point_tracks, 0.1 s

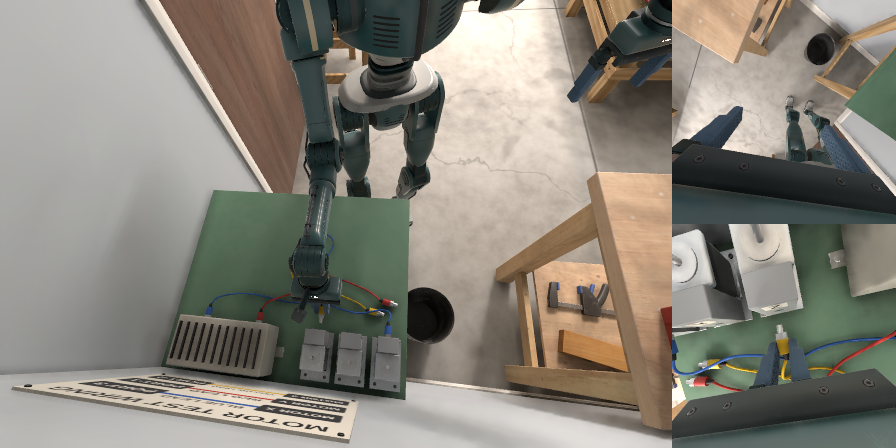R -36 212 774, 7 66 75, -99 -5 14, 15. L 498 -253 565, 10 39 91, -97 24 0, 110. Base. Camera 838, -10 -39 -91
0: (314.8, 282.9, 0.684)
1: (327.4, 308.1, 0.772)
2: (313.8, 306.9, 0.777)
10: (663.6, 19.7, 0.455)
11: (572.0, 93.6, 0.565)
12: (640.9, 76.3, 0.565)
base: (0.000, 0.000, 0.000)

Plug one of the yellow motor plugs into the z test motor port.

0: (314.5, 283.7, 0.684)
1: (324.2, 308.6, 0.772)
2: (316.4, 307.9, 0.775)
